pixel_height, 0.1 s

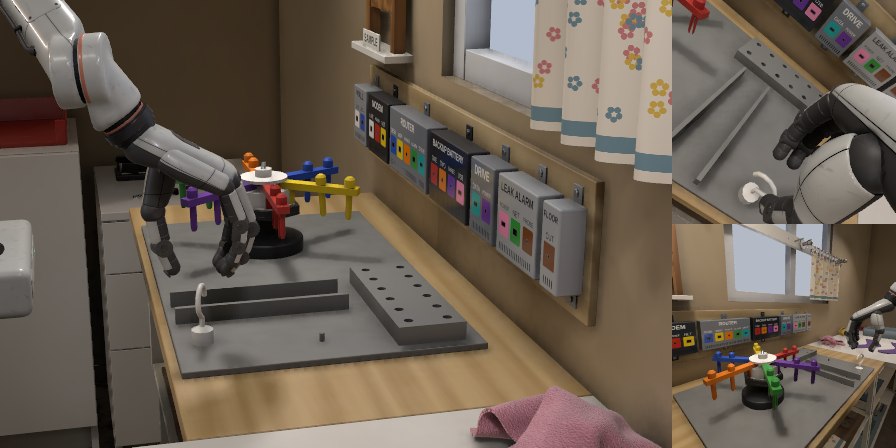R -184 456 1401, 0 100 0, 95 0 30, 44, tips 21 34 177, 30 99 178, 6 99 178, -17 100 173, -39 102 155. Base. Camera 583, 0 28 96, 100 0 0

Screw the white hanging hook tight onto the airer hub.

R196261123500500500499t500499500l500500500 B500500500
